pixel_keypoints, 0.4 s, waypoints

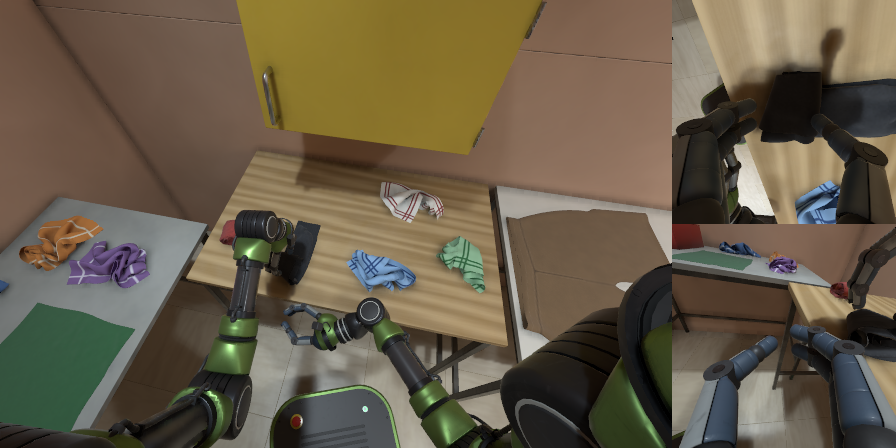R -130 261 790, -92 -16 37, 29 -90 33, 14, tips 0 -16 145, 12 15 147, -12 15 147. L -157 107 855, -6 66 75, 45 -65 61, 60, tips 0 39 146, 12 -38 147, -12 -38 147. Base. Head -9 54. Camera 1595, 0 -58 -81

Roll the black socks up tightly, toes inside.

Rt500499501i500500500m500499500 L439525492454539501437576503t500506500i500494500m500494500 B500500500 E500500
